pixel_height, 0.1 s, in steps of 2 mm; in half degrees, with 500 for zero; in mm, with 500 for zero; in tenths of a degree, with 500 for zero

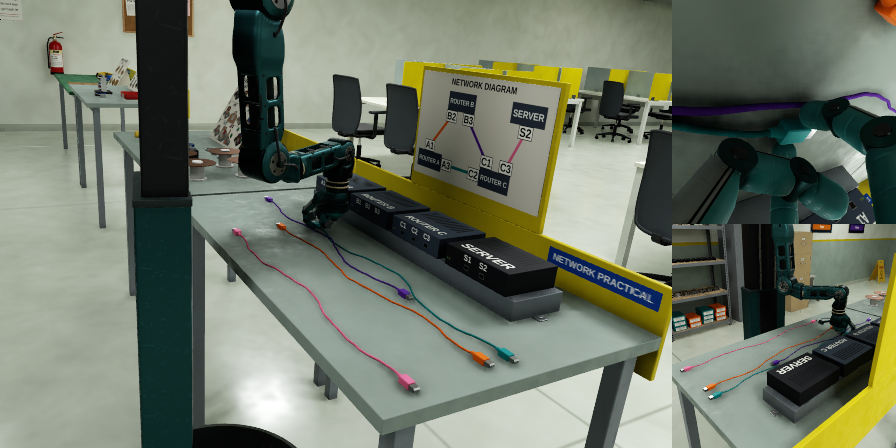R -15 498 1534, -30 78 55, -38 -62 69, 31, tips 0 29 107, 19 11 154, -18 10 154. Base. Camera 1369, 2 30 95, 100 -7 0

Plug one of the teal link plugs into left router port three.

R317224435500500500481t500500500i493496500m507496500 B500500500
